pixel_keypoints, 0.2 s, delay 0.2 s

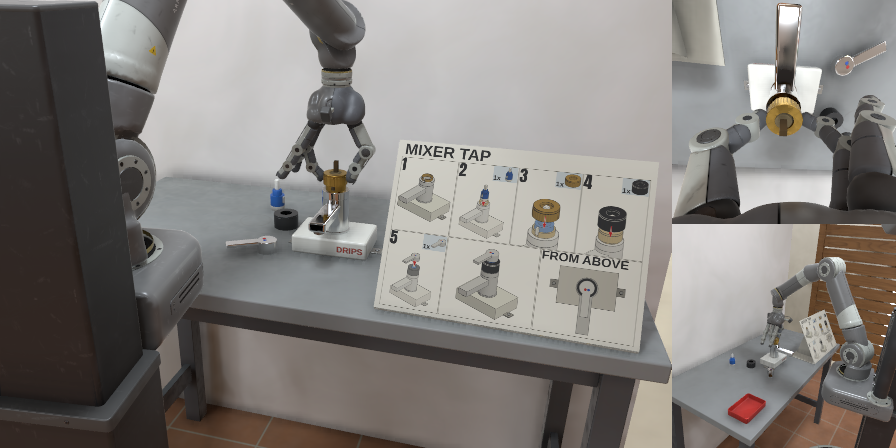R 0 -106 1222, -1 93 38, -97 -11 24, 41, tips 0 -33 175, 30 105 172, 0 31 177, -30 98 176. Camera 528, 1 -93 -38

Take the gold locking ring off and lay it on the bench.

R499331498510419500488417496t500536484i500504497m500445470r500500500
